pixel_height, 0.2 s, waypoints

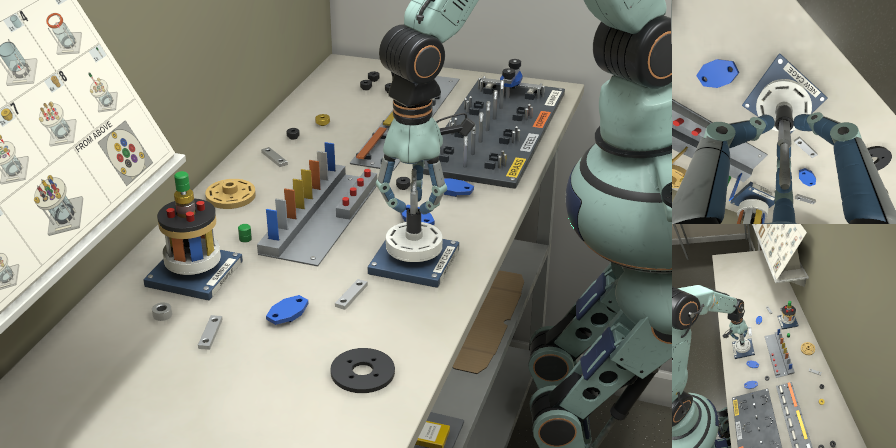R 90 861 1457, 1 100 0, -21 0 -98, 27, tips 0 -21 146, 19 11 146, -19 11 146. Base. Camera 977, -2 52 85, 100 4 0

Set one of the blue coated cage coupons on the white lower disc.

R413178157500500500503t500498500i502501500m500500500 B500500500
